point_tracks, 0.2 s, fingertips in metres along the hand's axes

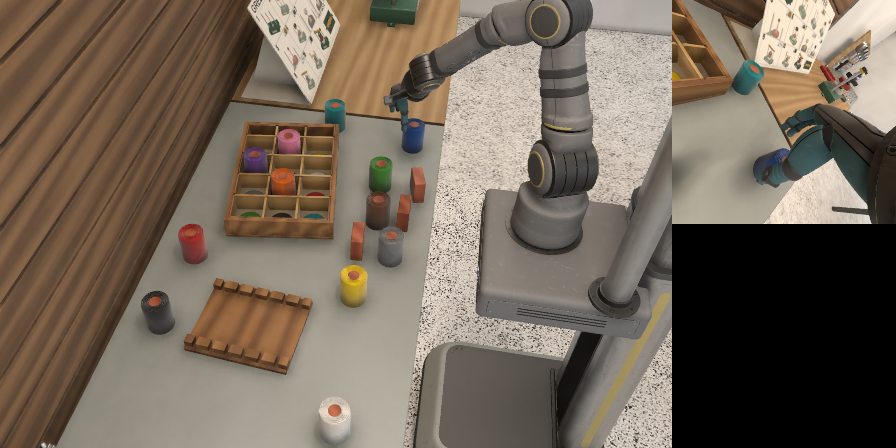R 147 -248 1605, 0 70 71, -24 -69 68, 64, tips 12 1 105, 18 77 106, 3 77 106. Base. Camera 1878, 0 -70 -71
0: (401.8, 72.1, 1.519)
1: (403.5, 127.0, 1.576)
2: (392.8, 105.9, 1.633)
3 thumb: (0.012, 0.001, 0.105)
4 index: (0.018, 0.077, 0.106)
5 middle: (0.003, 0.077, 0.106)
base: (0.000, 0.000, 0.000)

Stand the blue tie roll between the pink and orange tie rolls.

0: (416.4, 70.4, 1.542)
1: (416.8, 124.7, 1.599)
2: (407.2, 103.7, 1.657)
5 middle: (0.003, 0.078, 0.106)
